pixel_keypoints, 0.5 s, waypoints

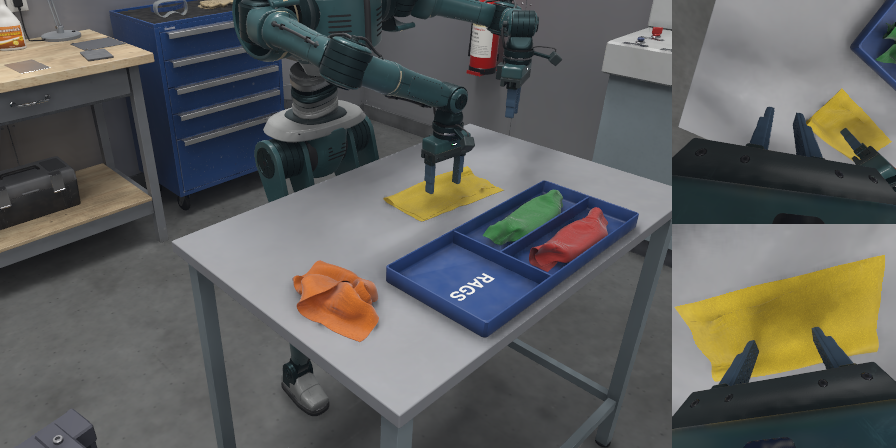R 254 -97 1451, 2 86 50, -82 30 -49, 76. L 438 -283 1528, 2 88 48, -47 43 -77, 28. Base. Camera 665, -2 -87 -49

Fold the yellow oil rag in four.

R610378506621440506592456506 B500500500
